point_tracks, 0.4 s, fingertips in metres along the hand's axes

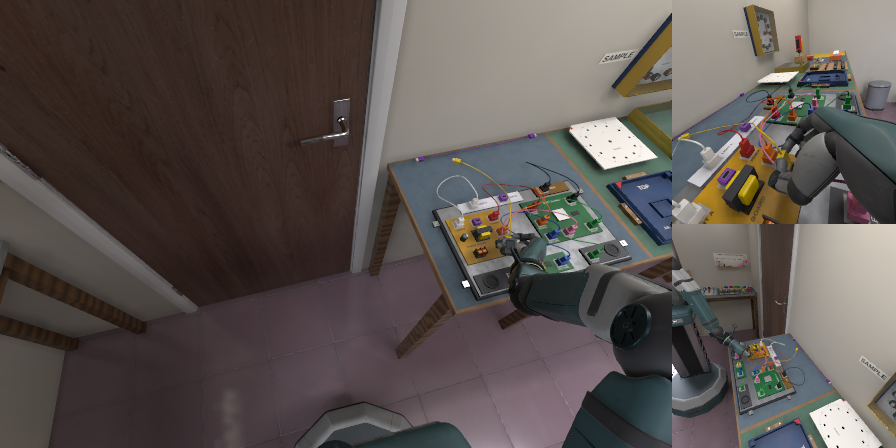R 432 35 812, -22 -28 93, 96 -25 15, 3, tips 17 34 106, 18 59 108, 6 44 65. Base. Head 77 58. Camera 742, 0 -52 -85
0: (544.4, 254.5, 0.700)
1: (501.1, 238.1, 0.811)
2: (509.0, 235.8, 0.814)
3 thumb: (0.017, 0.034, 0.106)
4 index: (0.018, 0.059, 0.108)
5 middle: (0.006, 0.044, 0.065)
base: (0.000, 0.000, 0.000)
head: (1.350, 1.019)

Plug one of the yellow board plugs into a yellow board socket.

0: (551.8, 247.7, 0.688)
1: (505.1, 238.1, 0.800)
2: (511.7, 236.3, 0.805)
3 thumb: (0.018, 0.036, 0.105)
4 index: (0.019, 0.055, 0.105)
base: (0.000, 0.000, -0.001)
head: (1.348, 1.019)
